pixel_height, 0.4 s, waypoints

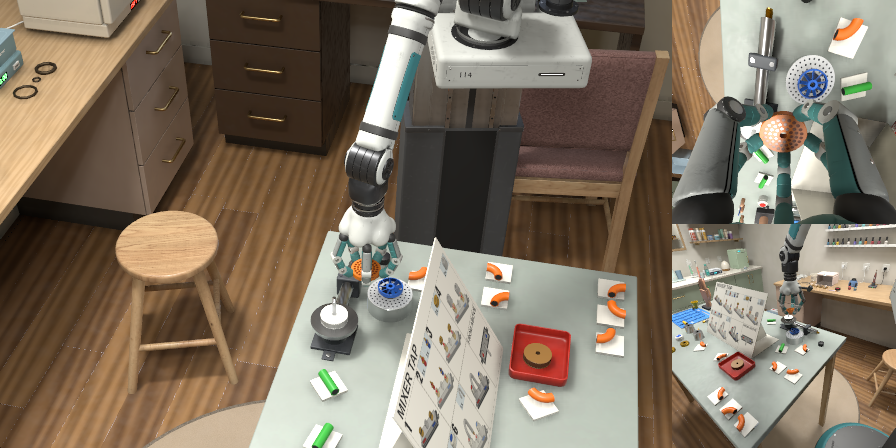R 54 1272 1375, 0 100 0, 56 0 -83, 52, tips 0 -35 147, 30 -10 147, 19 27 147, -20 27 147, -32 -11 146. Base. Camera 1419, 0 65 76, 100 0 0

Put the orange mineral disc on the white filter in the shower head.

R335286138500500500485t500508498i491504496m494491496r506491497l508503497 B500500500
